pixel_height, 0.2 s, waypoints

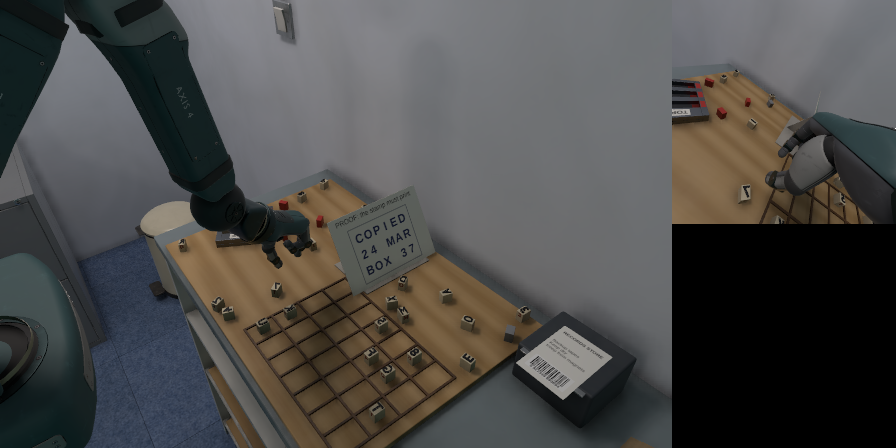R -122 554 682, -8 98 18, 80 -5 60, 15, tips 15 26 125, 15 67 126, 7 44 74. Base. Camera 655, -4 58 81, 100 6 0

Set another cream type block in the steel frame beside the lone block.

R320268098513535508499t500500500i500500500m500500500 B500500500
